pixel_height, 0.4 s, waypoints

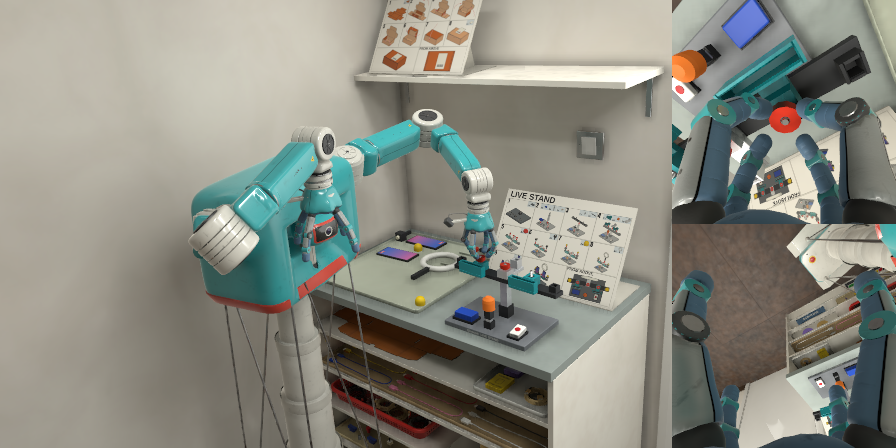R -78 508 1294, 0 100 0, 53 0 85, 126, tips 0 -73 123, 72 0 123, 0 72 123, -72 0 123. L 330 769 1763, 0 100 0, -79 1 61, 33, tips 0 22 123, 22 0 122, 0 -24 123, -24 0 123. Base. Camera 961, -4 34 94, 99 11 0

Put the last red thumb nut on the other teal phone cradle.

R324242453 L479250198500500500501t500501501i502500501m500500500r500500500 B500500500
